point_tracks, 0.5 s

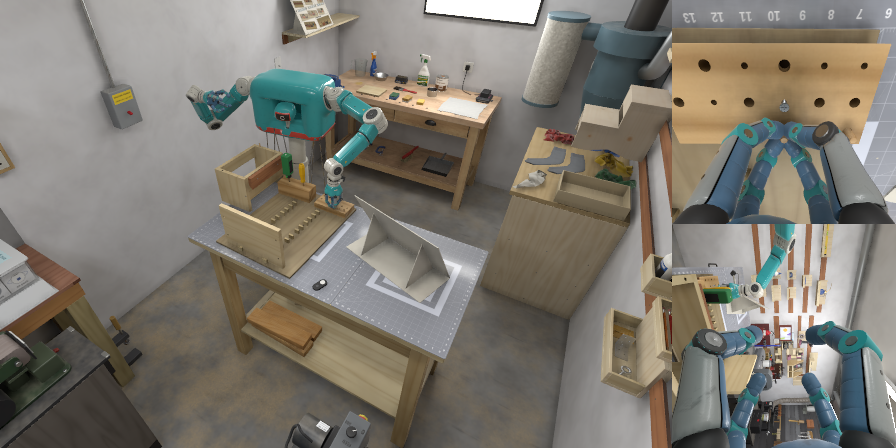R -556 -609 1907, 86 33 -39, -36 -14 -92, 55, tips 0 -35 123, 34 0 123, 0 34 123, -34 0 123. L -12 -91 1861, 0 77 63, 97 -14 18, 2, tips 0 8 122, 8 0 123, 0 -7 123, -7 0 123. Base. Camera 2123, 0 -77 -63
0: (206.6, 96.7, 1.953)
1: (228.7, 104.8, 1.942)
2: (219.2, 98.3, 1.872)
3: (0.000, -0.035, 0.123)
4: (0.034, 0.000, 0.123)
5: (0.000, 0.034, 0.123)
6: (-0.034, 0.000, 0.123)
10: (332.6, 183.8, 1.785)
11: (334.8, 204.1, 1.863)
12: (330.4, 204.7, 1.859)
13: (0.000, 0.008, 0.122)
14: (0.008, 0.000, 0.123)
15: (0.000, -0.007, 0.123)
16: (-0.007, 0.000, 0.123)
base: (0.000, 0.000, 0.000)

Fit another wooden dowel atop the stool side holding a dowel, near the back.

0: (206.6, 96.7, 1.953)
1: (228.7, 104.9, 1.942)
2: (219.2, 98.3, 1.872)
10: (331.6, 174.1, 1.759)
11: (333.6, 195.1, 1.837)
12: (329.6, 195.7, 1.834)
13: (0.000, -0.008, 0.111)
14: (-0.017, 0.000, 0.104)
15: (0.000, 0.017, 0.106)
16: (0.017, 0.000, 0.105)
